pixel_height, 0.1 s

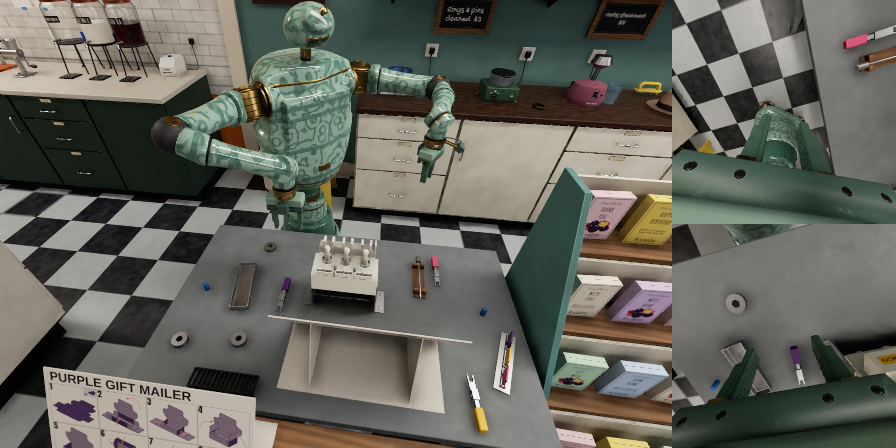R -149 683 781, -1 100 -1, 99 0 -13, 67. L 326 621 976, -1 100 0, -61 0 -79, 34. Base. Camera 858, 0 66 76, 100 -1 0

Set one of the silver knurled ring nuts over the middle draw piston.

R279228137501500499500 L425176237500500500500 B500500500
